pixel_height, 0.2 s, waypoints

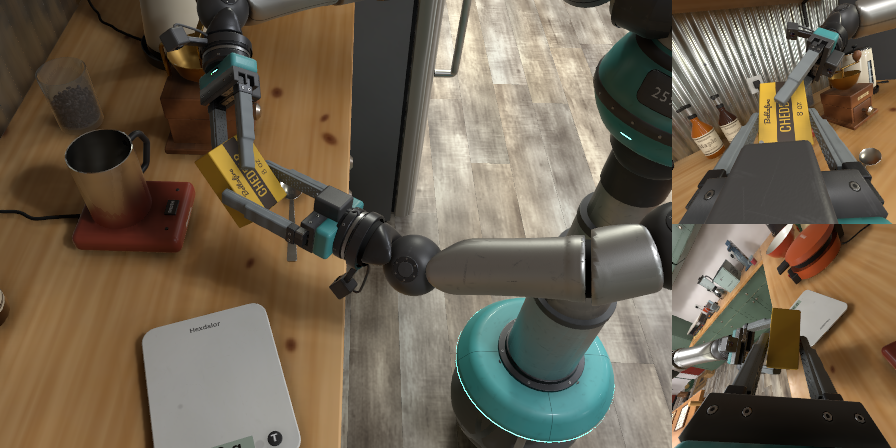R -128 535 540, 11 43 -90, -67 70 25, 43. L -104 545 521, -84 -2 53, 52 20 83, 70. Camera 732, 0 77 64, 100 0 0

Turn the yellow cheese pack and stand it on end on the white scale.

R235175192500500501495 L252183187500500500495
